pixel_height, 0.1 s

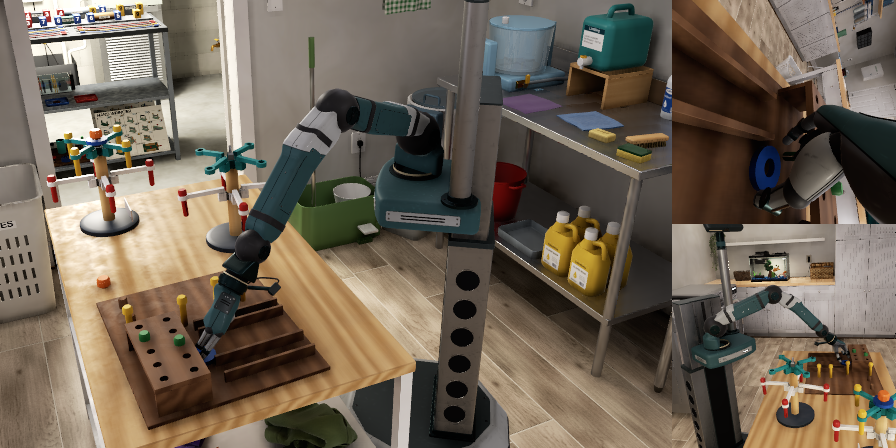R -276 939 1247, -44 89 9, -19 0 -98, 47, tips 15 4 124, 15 90 125, 6 43 74. Base. Camera 978, 0 46 89, 100 0 0

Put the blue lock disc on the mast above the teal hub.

R203351027500501500499t500500500i500500500m500500500 B500500500
